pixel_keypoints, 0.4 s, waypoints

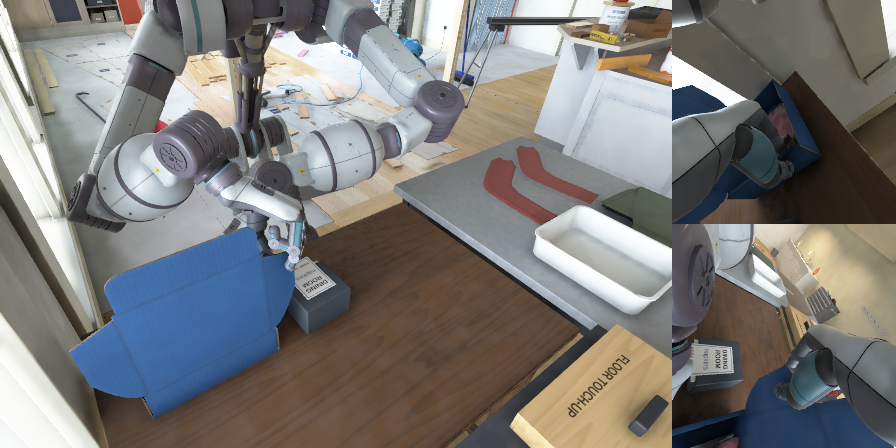R -98 68 726, 4 92 40, 100 -3 -5, 0, tips 23 45 152, 24 73 154, 9 56 79. L -217 136 908, 12 88 45, 79 -36 49, 0, tips 21 -41 152, 25 -66 154, 9 -56 79. Base. Camera 736, 3 -79 -61

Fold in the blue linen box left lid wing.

R432458512436554504447551507t499503499i501495499m500500501 L391521502407586502399592502t502492498i502508497m500500500 B500500500
